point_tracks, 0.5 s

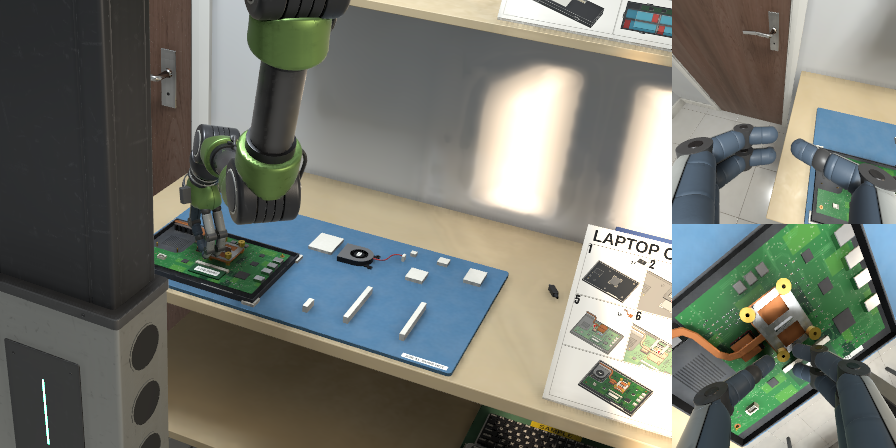R -254 46 1905, 2 93 35, 57 28 -77, 18, tips 0 -19 146, 12 18 147, -12 16 146. L -459 -254 1890, 11 27 96, 97 19 -17, 12, tips 0 15 129, 12 -14 130, -12 -14 131. Base. Camera 1854, 7 -88 -47
0: (201.5, 188.6, 1.862)
1: (201.2, 243.5, 1.920)
2: (210.5, 249.3, 1.890)
3: (0.000, -0.019, 0.146)
4: (0.012, 0.018, 0.147)
5: (-0.012, 0.016, 0.146)
10: (76.9, 66.4, 1.775)
11: (107.1, 94.2, 1.887)
12: (91.7, 91.4, 1.892)
13: (0.000, 0.015, 0.129)
14: (0.012, -0.014, 0.130)
15: (-0.012, -0.014, 0.131)
base: (0.000, 0.000, 0.000)

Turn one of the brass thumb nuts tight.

0: (199.7, 185.7, 1.855)
1: (200.5, 241.2, 1.910)
2: (213.1, 243.9, 1.895)
3: (0.000, -0.015, 0.145)
4: (0.012, 0.014, 0.146)
5: (-0.012, 0.014, 0.146)
10: (77.0, 66.4, 1.775)
11: (107.2, 94.3, 1.887)
12: (91.8, 91.4, 1.893)
15: (-0.012, -0.014, 0.130)
